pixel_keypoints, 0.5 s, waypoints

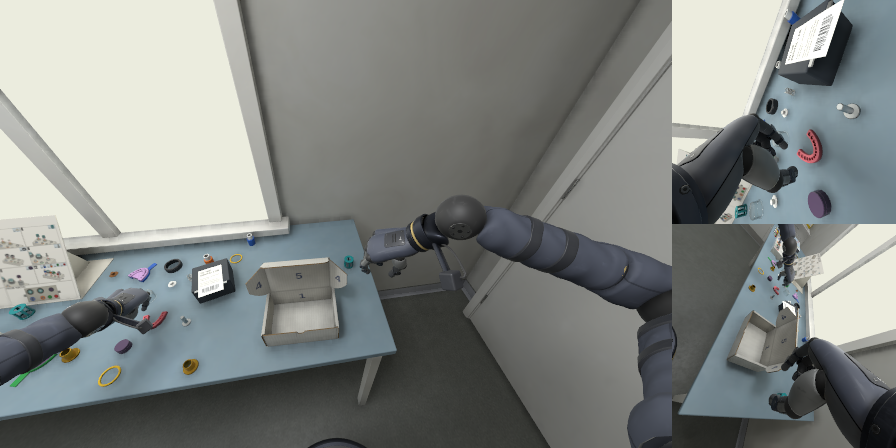R 101 110 520, 3 61 79, -99 -10 12, 25, tips 15 18 125, 15 74 126, 6 43 74, -9 40 66, -22 39 59. L -591 271 670, -41 69 60, -4 64 -76, 18, tips 15 -24 124, 15 -69 126, 6 -44 74, -10 -41 66, -21 -39 60. Base. Camera 721, 0 -76 -65

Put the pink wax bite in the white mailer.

R550527501550571502533567500t500500500i500500500m500500500r500500500l500500500 L311624567310662555318640562t499500500i500500500m500500500r500500500l500500500 B500500500
